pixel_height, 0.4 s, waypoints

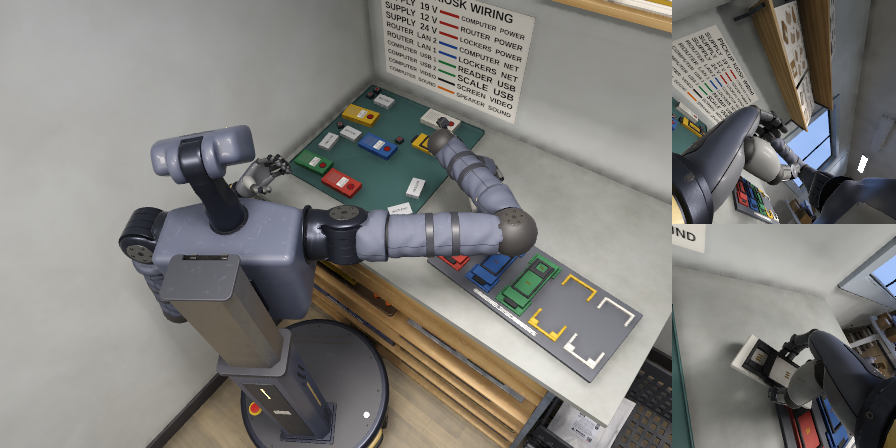R 235 1060 856, 0 100 0, 100 0 5, 52, tips 15 13 125, 23 80 125, 6 80 125, -10 43 56, -22 42 51. L -284 873 791, 72 -38 -59, -48 34 -81, 52, tips 15 -14 124, 21 -80 125, 4 -80 125, -12 -81 122, -27 -83 109. Base. Camera 1154, -12 80 58, 99 15 0

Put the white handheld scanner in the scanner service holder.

R520214095500530500486t502535491i498481496m500482495r500500500l501499501 L272176281t500501500i500500500m500500500r500500500l499499501 B500500500
